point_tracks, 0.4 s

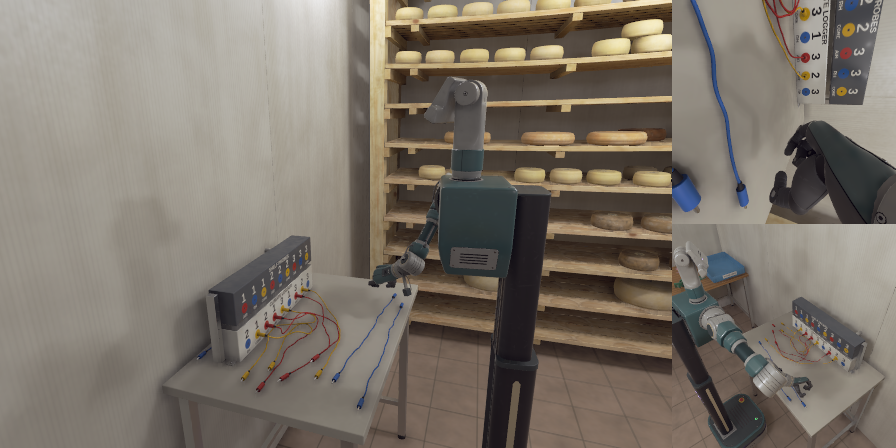R 191 256 1614, 9 50 86, -99 0 11, 14, tips 17 26 106, 18 67 107, 6 43 74, -10 40 66, -22 39 59. Base. Camera 733, -2 -96 -27
0: (381.9, 274.0, 1.511)
1: (385.6, 285.5, 1.612)
2: (377.3, 285.4, 1.616)
3: (0.017, 0.026, 0.106)
4: (0.018, 0.067, 0.107)
5: (0.006, 0.043, 0.074)
6: (-0.010, 0.040, 0.066)
7: (-0.022, 0.039, 0.059)
base: (0.000, 0.000, 0.000)

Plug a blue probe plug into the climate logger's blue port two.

0: (386.8, 279.7, 1.525)
1: (395.8, 291.7, 1.617)
2: (387.7, 290.6, 1.629)
6: (-0.010, 0.041, 0.066)
7: (-0.021, 0.040, 0.059)
